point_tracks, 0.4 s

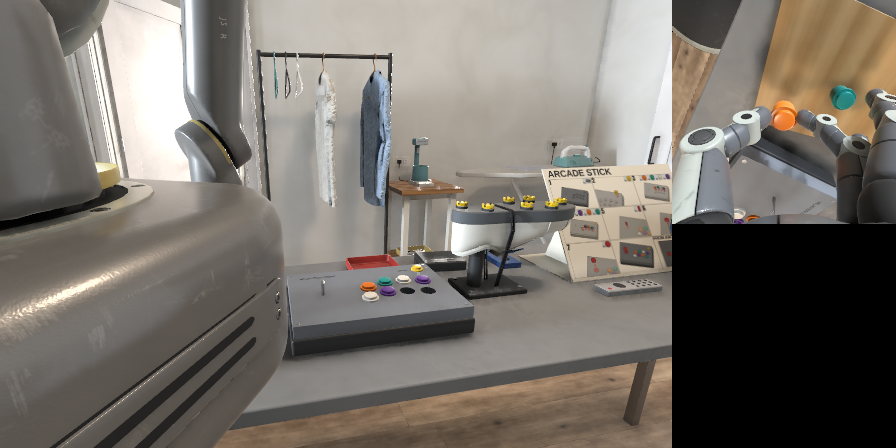R -168 156 553, 1 96 27, -68 -19 71, 28, tips 0 -27 175, 30 98 175, 0 24 177, -30 98 175. Base. Camera 377, -2 -96 -27
0: (224.7, 249.6, 0.521)
1: (239.2, 324.7, 0.537)
2: (225.5, 313.4, 0.570)
3: (0.000, -0.027, 0.175)
4: (0.030, 0.098, 0.175)
5: (0.000, 0.024, 0.177)
6: (-0.030, 0.098, 0.175)
base: (0.000, 0.000, 0.000)

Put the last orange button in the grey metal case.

0: (253.7, 227.3, 0.530)
1: (264.8, 300.2, 0.551)
2: (254.6, 293.4, 0.575)
3: (0.000, -0.016, 0.172)
4: (0.030, 0.094, 0.177)
5: (0.000, 0.009, 0.172)
6: (-0.030, 0.097, 0.176)
